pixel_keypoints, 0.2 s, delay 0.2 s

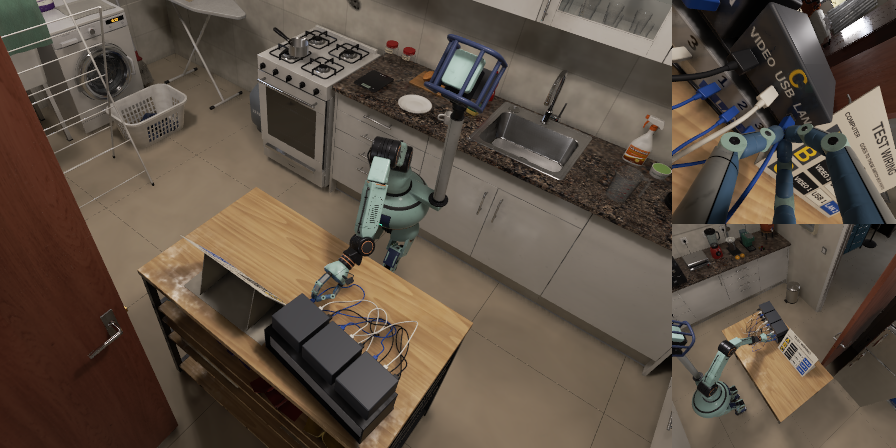R -71 259 1709, -66 73 -16, -74 -67 -1, 4, tips 0 -9 146, 8 5 145, -9 6 145. Base. Camera 1574, 6 -69 -72

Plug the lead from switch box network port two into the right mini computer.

R499572498481614498474604498t500499500i502501501m499500501 B500500500
